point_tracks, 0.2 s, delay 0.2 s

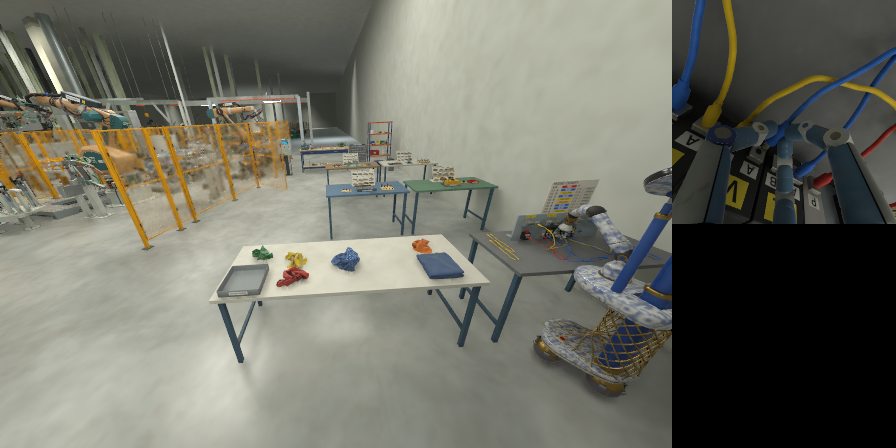R 2057 126 2061, 3 85 53, -98 14 -16, 7, tips 0 -17 144, 8 5 141, -6 5 142. Base. Camera 1149, -4 -90 -43
0: (565.3, 225.8, 1.997)
1: (559.7, 236.5, 2.063)
2: (557.4, 236.9, 2.059)
3: (0.000, -0.017, 0.144)
4: (0.008, 0.005, 0.141)
5: (-0.006, 0.005, 0.142)
base: (0.000, 0.000, 0.000)

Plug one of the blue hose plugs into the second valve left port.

0: (564.2, 225.7, 2.008)
1: (558.6, 236.4, 2.073)
2: (556.5, 236.8, 2.070)
3: (0.000, 0.006, 0.130)
4: (0.005, -0.010, 0.135)
5: (-0.005, -0.010, 0.137)
